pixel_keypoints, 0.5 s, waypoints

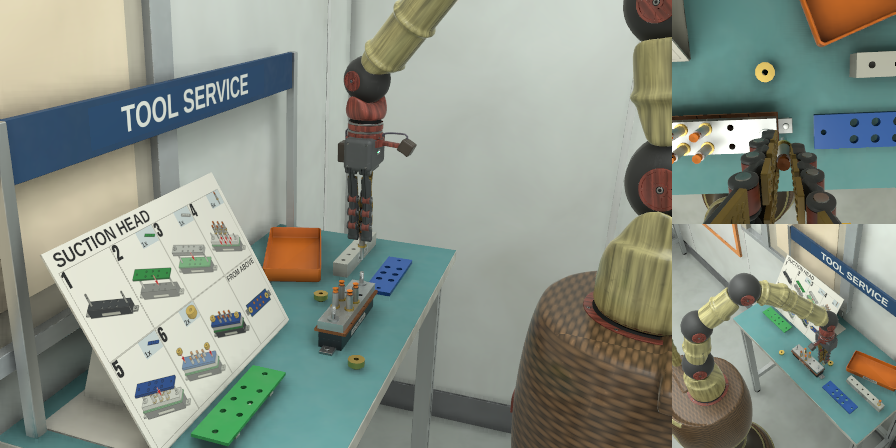R 49 9 1328, -2 95 33, 34 -30 89, 10. Base. Camera 605, 3 -94 -34

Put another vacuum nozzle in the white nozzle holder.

R529399644525482644528478636 B500500500
